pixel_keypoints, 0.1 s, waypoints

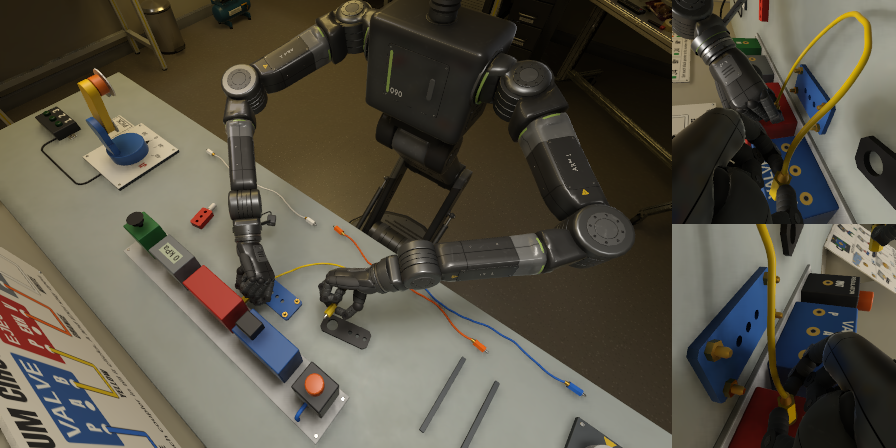R -211 177 794, -47 86 19, 79 50 -36, 4, tips 21 34 106, 18 62 109, 6 45 63, -10 43 56, -22 42 51. L -11 184 716, -44 85 27, 77 52 -37, 3, tips 18 -35 106, 18 -59 108, 6 -45 62, -10 -43 56, -22 -42 51. Base. Camera 796, -1 -57 -82

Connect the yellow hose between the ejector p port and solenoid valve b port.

R431547498405605501414618496t499492500i500507499m500499504r500498503l500499502 L519559504495632506490625503t501488494i502509495m500500499r499499499l501500500 B500500500
